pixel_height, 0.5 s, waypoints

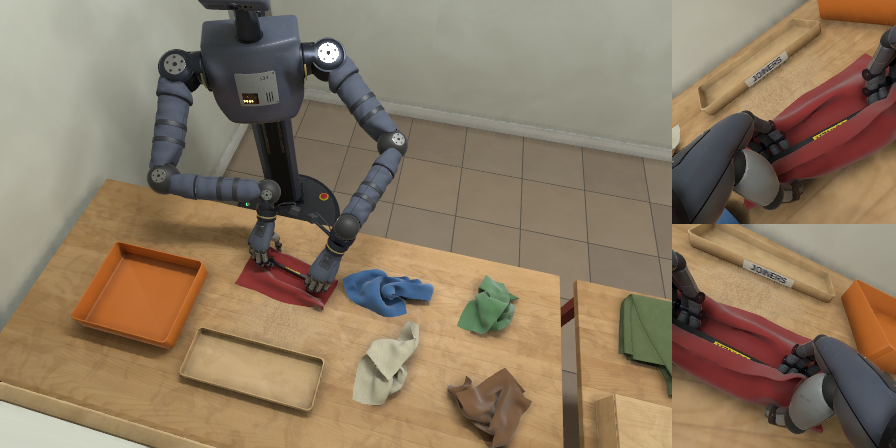R -213 1199 634, 19 98 -11, -48 0 -88, 40, tips 15 18 124, 21 73 126, 4 73 126, -12 72 122, -27 70 109. L -80 1199 562, -19 98 10, 48 1 88, 41, tips 15 -17 125, 21 -75 126, 4 -73 125, -13 -72 122, -28 -73 109. Base. Camera 1219, -1 85 53, 100 1 0

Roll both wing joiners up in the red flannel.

R273256019500500500484t500509500i500500500m500500500r500489499l500490500 L314276020500500500482t500489498i500511498m500506499r500503499l500508500
